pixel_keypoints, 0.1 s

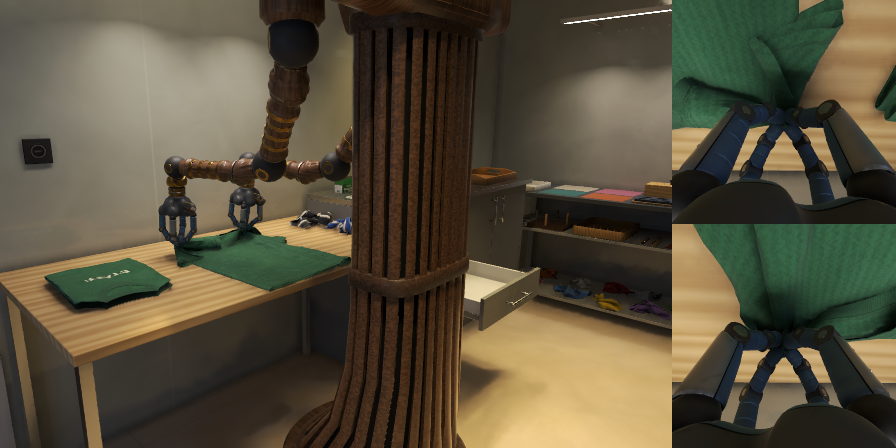R -390 11 2022, -13 93 34, -99 -11 -6, 12, tips 0 -16 174, 11 0 172, -1 15 173, -13 0 172. L -592 66 1783, -6 96 28, 1 28 -96, 7, tips 0 14 174, 12 1 173, 0 -13 173, -13 0 173. Base. Camera 1319, 0 -98 -22

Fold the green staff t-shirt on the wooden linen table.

R410463500410503500405502500t500520486i472500478m501471478r528500479 L342479500342525503343524497t500479485i470499475m500531475r532500475 B500500500
